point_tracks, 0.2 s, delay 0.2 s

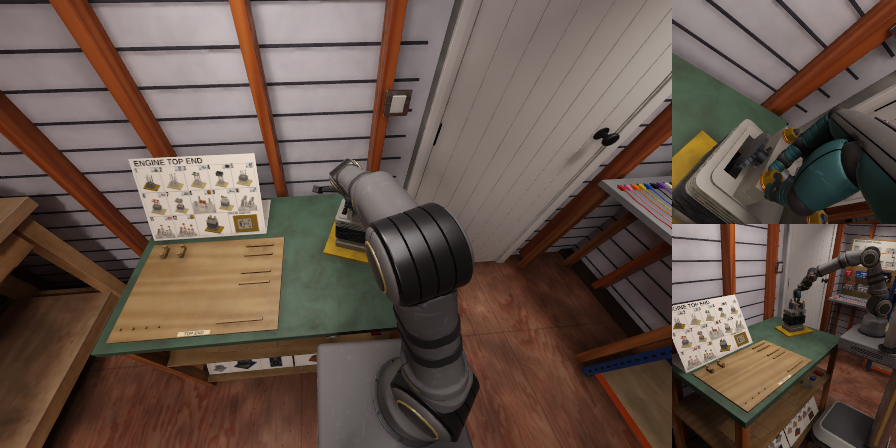R 45 -60 738, 0 65 76, 31 -72 62, 0, tips 8 29 103, 14 46 105, 5 37 54. Base. Camera 745, 0 -65 -76
0: (351.9, 171.5, 0.646)
1: (348.8, 205.6, 0.731)
2: (350.7, 201.1, 0.744)
3: (0.008, 0.029, 0.103)
4: (0.014, 0.046, 0.105)
5: (0.005, 0.037, 0.054)
base: (0.000, 0.000, 0.000)

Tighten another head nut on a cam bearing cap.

0: (352.2, 171.7, 0.646)
1: (348.3, 205.7, 0.732)
2: (351.7, 201.8, 0.742)
3: (0.018, 0.057, 0.089)
4: (0.020, 0.017, 0.089)
5: (0.005, 0.038, 0.053)
